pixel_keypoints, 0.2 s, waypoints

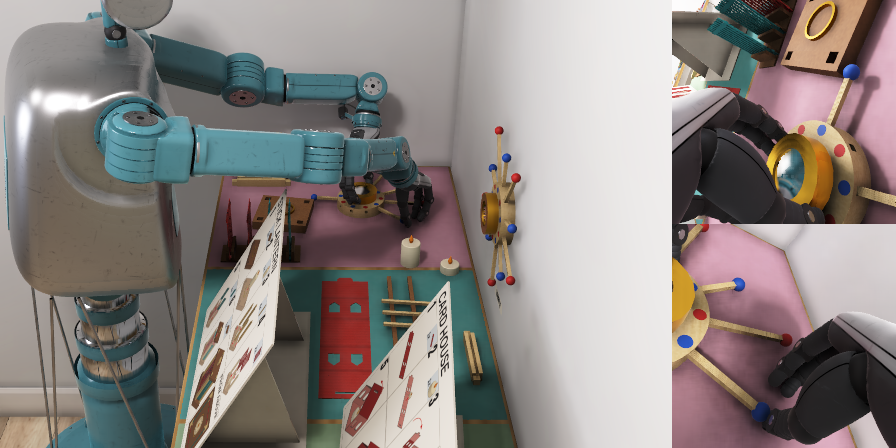R 162 -15 2028, -1 85 52, 68 -38 63, 20, tips 9 29 124, 21 64 126, 5 64 125. L 54 -72 2079, 21 89 40, 48 -45 75, 62, tips 15 -7 124, 21 -85 125, 3 -84 125. Base. Camera 1067, 1 -85 -52

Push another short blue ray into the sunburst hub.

R572411504564488505574480503t509501500i500500500m500500500 L512380502530445500516465505t501478498i500515499m500508499 B500500500
